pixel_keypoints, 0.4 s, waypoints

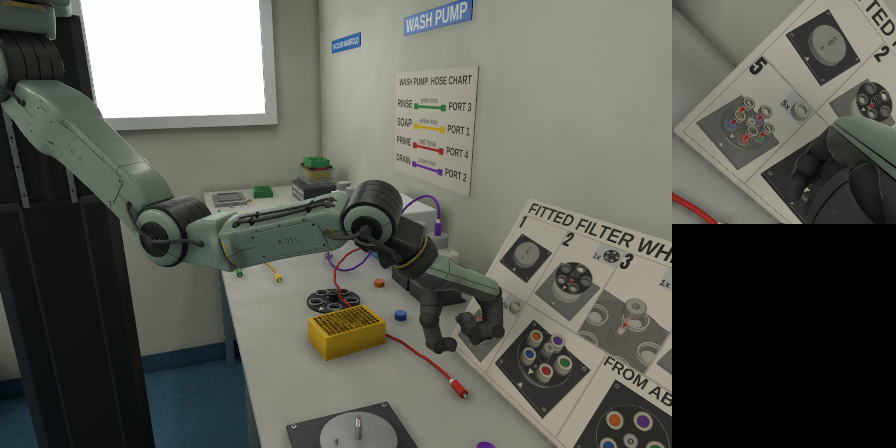R 193 188 681, 14 98 14, 95 -17 24, 11, tips 22 35 129, 23 78 130, 8 52 89, -14 48 80. Base. Camera 458, -1 -96 -29

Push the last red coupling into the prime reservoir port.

R629583482625703484641697483t500500500i500500500m500500500r500500499 B500500500
